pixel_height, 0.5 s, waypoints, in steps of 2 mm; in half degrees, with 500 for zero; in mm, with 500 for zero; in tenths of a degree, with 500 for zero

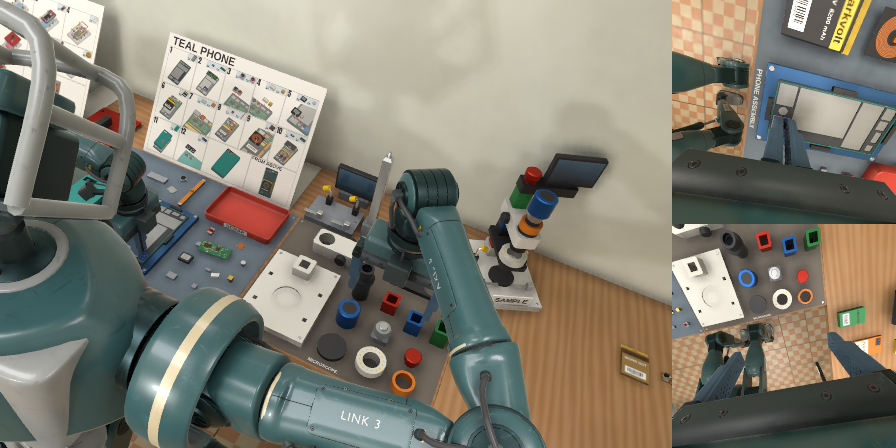R 170 622 475, 0 100 0, 92 0 -40, 110. L -293 859 725, 0 100 0, 40 0 91, 5. Base. Camera 1675, 10 71 70, 99 -14 0

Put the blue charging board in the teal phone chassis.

R390294526 L138246408500500500515 B500500500
